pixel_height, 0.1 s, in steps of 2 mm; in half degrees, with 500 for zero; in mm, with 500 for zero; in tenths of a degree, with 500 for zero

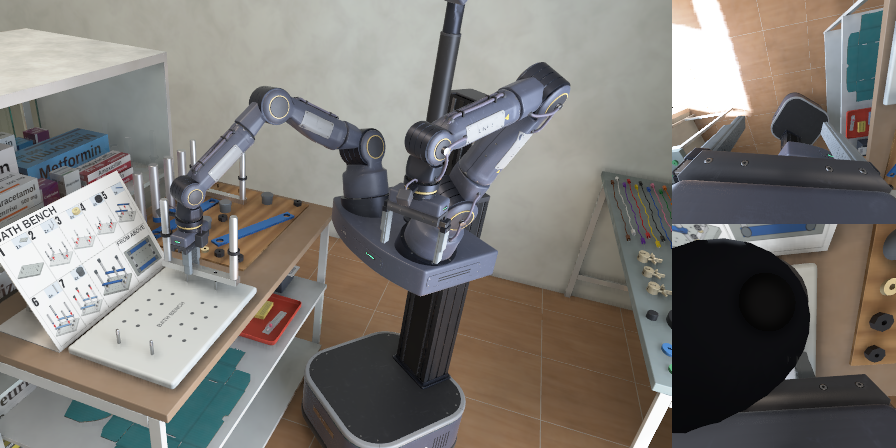R -322 824 1232, 0 100 0, 33 0 94, 24. L 199 553 956, 0 100 0, -83 0 56, 110. Base. Camera 1618, 4 47 88, 100 -8 0

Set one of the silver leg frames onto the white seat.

R191267394500500500476 L410245533 B500500500
